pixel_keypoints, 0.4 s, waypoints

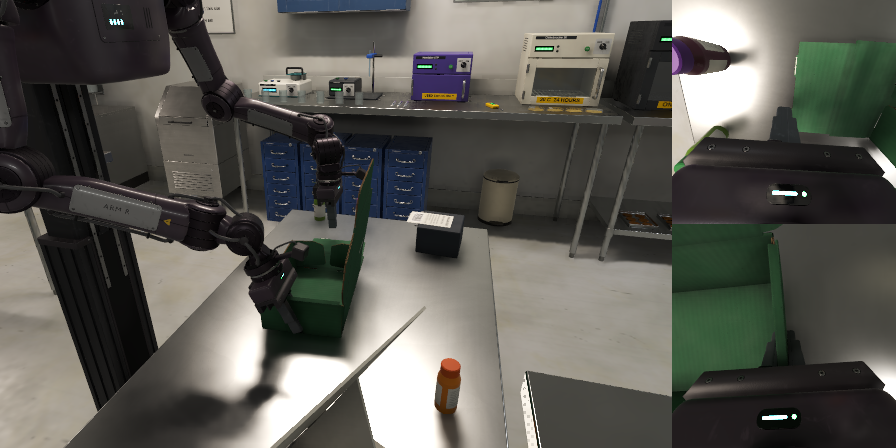R -76 195 824, 42 85 30, -20 41 -89, 9. L -9 -2 1183, 7 91 41, -21 42 -88, 0. Base. Camera 544, -1 -91 -42

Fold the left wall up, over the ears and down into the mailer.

R431580506462648501459659507 L493457514495518514497513514 B500500500
